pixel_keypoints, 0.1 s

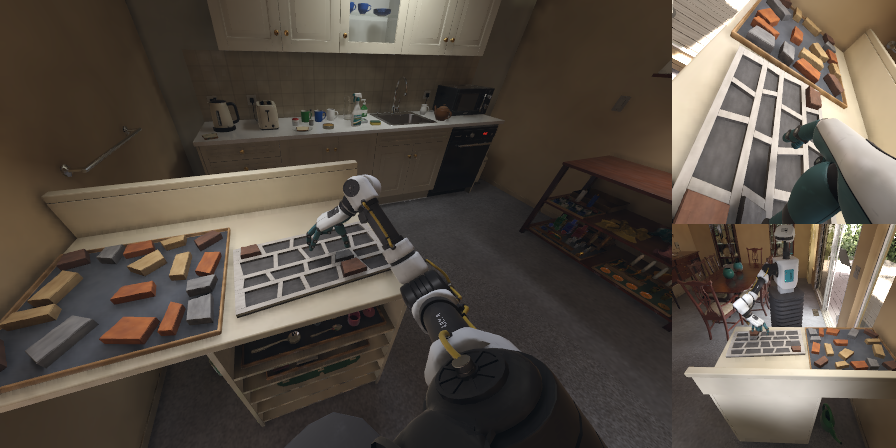R -23 69 725, -2 80 61, -100 3 -7, 96, tips 15 -11 123, 24 105 125, 6 105 125, -10 40 66, -21 39 59. Base. Head -38 36. Camera 1463, 2 -79 -61

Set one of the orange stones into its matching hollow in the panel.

R481480517500527507465523526t500500500i500500500m500500500r500500499l501500499 B500500500 E501500
